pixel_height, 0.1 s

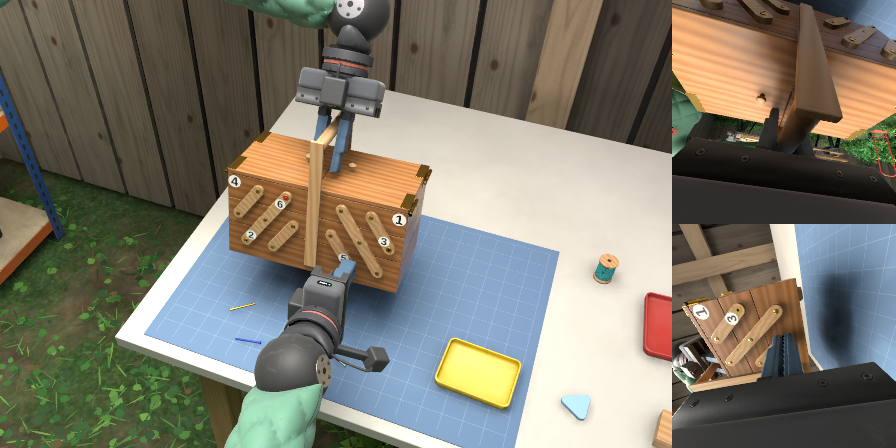R 15 737 630, 31 22 92, -7 98 -21, 4. L -12 626 734, -20 79 -58, 95 0 -32, 16. Camera 880, 0 71 70, 100 0 0

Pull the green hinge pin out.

R344273145500500500496 L326159257500500500484
